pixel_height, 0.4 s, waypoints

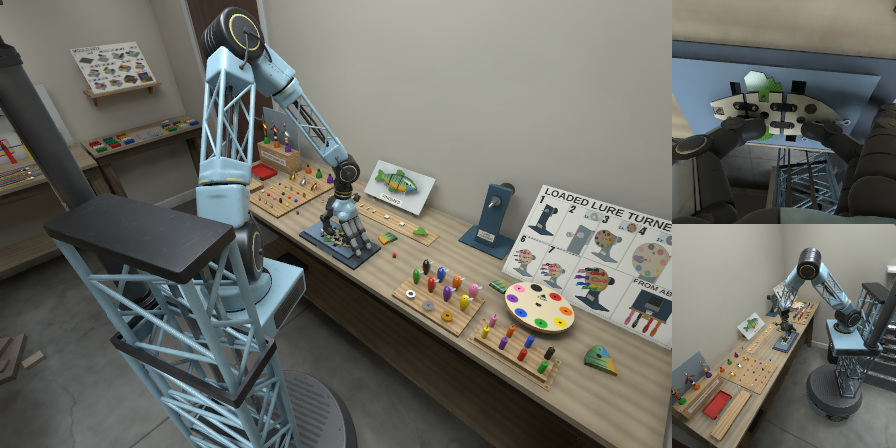R -23 741 926, -12 99 -6, 73 5 -68, 42, tips 0 -34 157, 30 121 160, 0 31 160, -30 123 158. Base. Camera 773, -3 59 81, 100 4 0

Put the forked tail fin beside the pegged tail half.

R338236038500500500506t500498500i500504496m500503500r500502498
